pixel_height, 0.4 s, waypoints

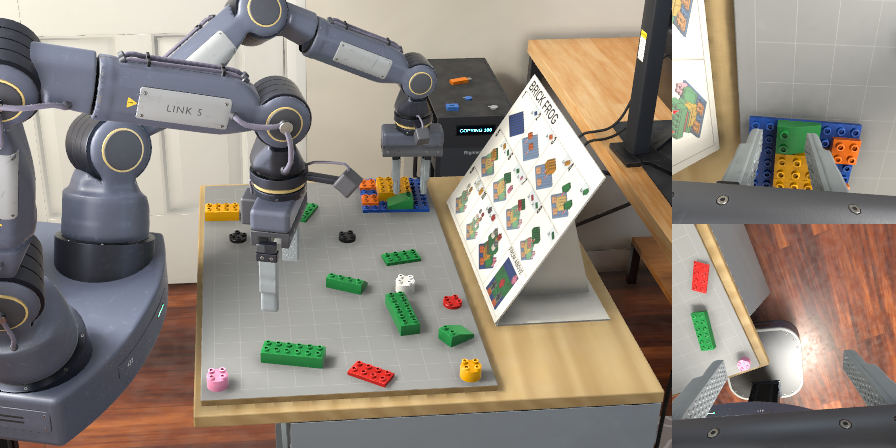R -64 743 1194, 0 100 0, -17 0 -99, 110. L 146 968 1875, 0 100 0, -100 0 -4, 40. Base. Camera 1031, 0 49 87, 100 -1 0

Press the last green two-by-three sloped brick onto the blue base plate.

R280275287 L422220075500480500473 B500500500
